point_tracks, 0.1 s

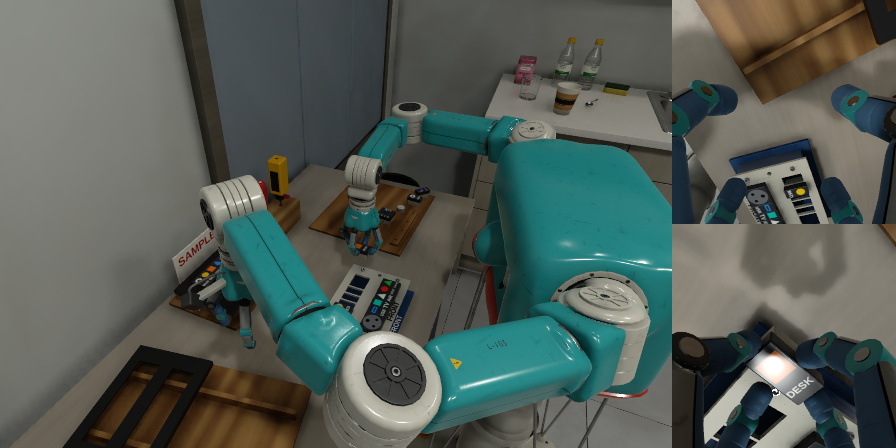R 62 57 1053, 1 80 60, 86 30 -41, 41, tips 0 -27 123, 19 0 121, 0 27 123, -20 0 121. L -130 150 664, 1 81 59, -100 3 -3, 76, tips 0 45 123, 44 0 123, 0 -45 123, -44 0 123. Base. Camera 757, 0 -81 -59
0: (361.2, 206.3, 0.981)
1: (349.0, 242.0, 1.065)
2: (370.6, 249.8, 1.041)
3: (0.000, -0.027, 0.123)
4: (0.019, 0.000, 0.121)
5: (0.000, 0.027, 0.123)
6: (-0.020, 0.000, 0.121)
10: (242.6, 260.3, 0.593)
11: (222.3, 318.9, 0.662)
12: (283.5, 316.4, 0.665)
13: (0.000, 0.045, 0.123)
14: (0.044, 0.000, 0.123)
15: (0.000, -0.045, 0.123)
16: (-0.044, 0.000, 0.123)
base: (0.000, 0.000, 0.000)

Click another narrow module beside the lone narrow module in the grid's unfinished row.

0: (357.3, 216.9, 0.937)
1: (347.1, 254.4, 1.017)
2: (364.4, 260.5, 0.999)
3: (0.000, -0.021, 0.122)
4: (0.018, 0.000, 0.121)
5: (0.000, 0.019, 0.121)
6: (-0.019, 0.000, 0.121)
10: (242.4, 260.5, 0.593)
11: (222.2, 319.0, 0.662)
12: (283.5, 316.5, 0.665)
13: (0.000, 0.044, 0.123)
16: (-0.045, 0.000, 0.123)
